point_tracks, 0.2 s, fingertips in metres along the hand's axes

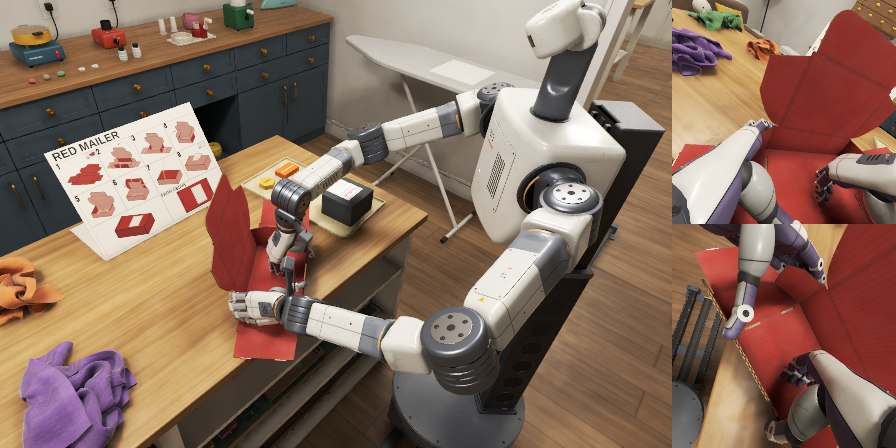R -96 107 1171, 43 50 75, -81 58 9, 60, tips 15 8 124, 21 82 125, 4 85 125, -13 86 122, -28 88 109. L -158 153 1071, 3 -14 99, 98 -18 -6, 96, tips 15 36 107, 21 -132 105, 4 -130 108, -13 -131 104, -30 -124 85. Base. Camera 1683, 5 -77 -63
0: (273.0, 242.9, 1.081)
1: (310.4, 255.8, 1.167)
2: (285.4, 273.3, 1.174)
3 thumb: (0.015, 0.008, 0.124)
4 index: (0.021, 0.082, 0.125)
5 middle: (0.004, 0.085, 0.125)
6 ring: (-0.013, 0.086, 0.122)
7 little: (-0.028, 0.088, 0.109)
10: (258.0, 303.9, 0.952)
11: (292.2, 283.8, 1.068)
12: (244.3, 292.0, 1.074)
13 thumb: (0.015, 0.036, 0.107)
14 index: (0.021, -0.132, 0.105)
15 middle: (0.004, -0.130, 0.108)
16 ring: (-0.013, -0.131, 0.104)
17 little: (-0.030, -0.124, 0.085)
base: (0.000, 0.000, 0.000)

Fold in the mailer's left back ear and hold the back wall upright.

0: (271.6, 246.3, 1.089)
1: (311.7, 256.4, 1.174)
2: (282.5, 277.3, 1.184)
3 thumb: (0.014, 0.010, 0.124)
4 index: (0.022, 0.112, 0.121)
5 middle: (0.003, 0.089, 0.126)
6 ring: (-0.012, 0.086, 0.122)
7 little: (-0.027, 0.088, 0.109)
10: (263.1, 304.9, 0.965)
11: (294.5, 287.0, 1.084)
12: (246.2, 291.6, 1.084)
13 thumb: (0.015, 0.036, 0.106)
14 index: (0.022, -0.129, 0.108)
16 ring: (-0.012, -0.130, 0.105)
17 little: (-0.031, -0.125, 0.082)
